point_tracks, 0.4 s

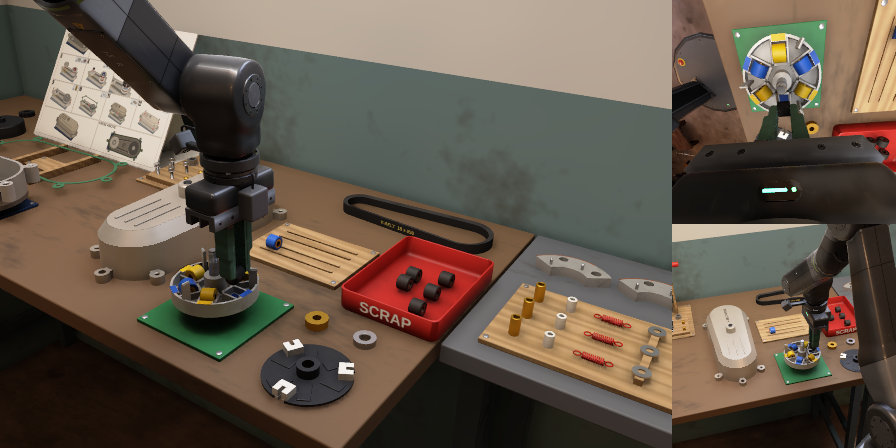R -129 52 822, -3 90 43, 55 -35 76, 17. Camera 497, 2 -90 -43
0: (229.8, 176.0, 0.770)
1: (224.2, 269.7, 0.808)
2: (243.6, 258.3, 0.836)

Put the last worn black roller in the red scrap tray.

0: (281.6, 149.3, 0.772)
1: (281.2, 242.3, 0.815)
2: (284.1, 235.3, 0.833)
